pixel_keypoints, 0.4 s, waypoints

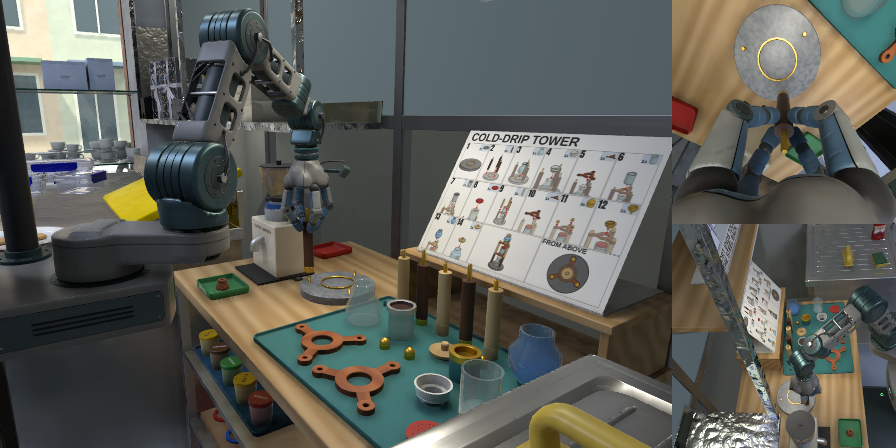R -70 1 1158, 0 97 23, -90 10 -42, 21, tips 0 -20 156, 20 0 157, 0 20 157, -20 0 157. Base. Camera 1192, 0 -97 -23

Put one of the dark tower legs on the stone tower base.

R470430499475502497466503502t500503499i492500496m500494497r508500496 B500500500
